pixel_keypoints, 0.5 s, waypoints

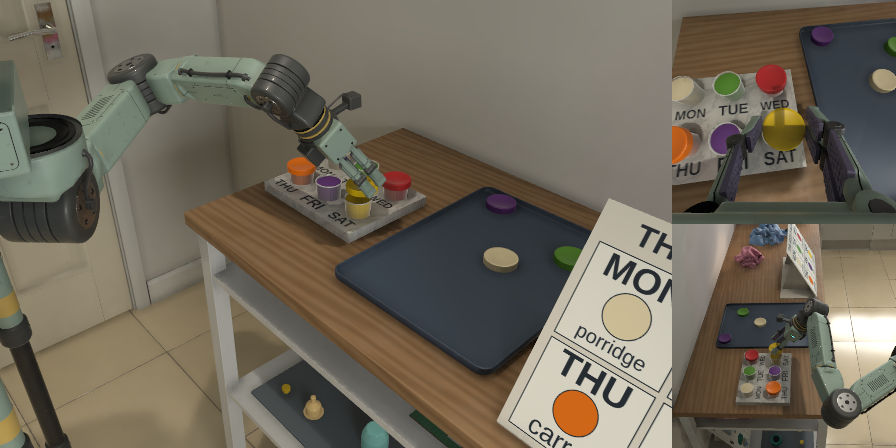R 43 -85 1106, 51 48 71, 56 44 -70, 55. Base. Camera 629, 0 -84 -54

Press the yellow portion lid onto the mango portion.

R486374512509422508531442517 B500500500
